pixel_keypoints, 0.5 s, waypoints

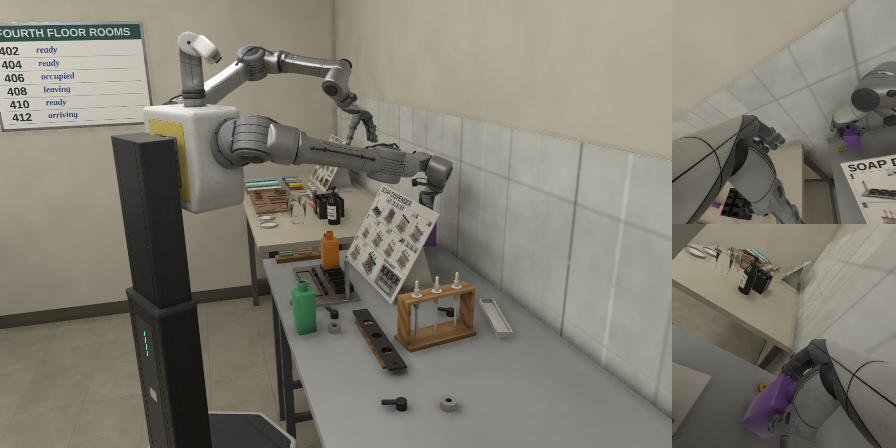R 332 -21 1959, 3 96 29, -8 -29 95, 46, tips 13 17 134, 25 79 135, 7 80 135, -11 80 131. L 93 -299 1911, 2 96 29, -75 21 -63, 104, tips 9 10 133, 25 -112 135, 6 -113 135, -11 -113 131. Base. Camera 1550, -3 -95 -30

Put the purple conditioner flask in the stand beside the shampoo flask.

R582371456583424460578419454t503533492i499482496m500489497r500495499 L524324500512378500537372500 B500500500
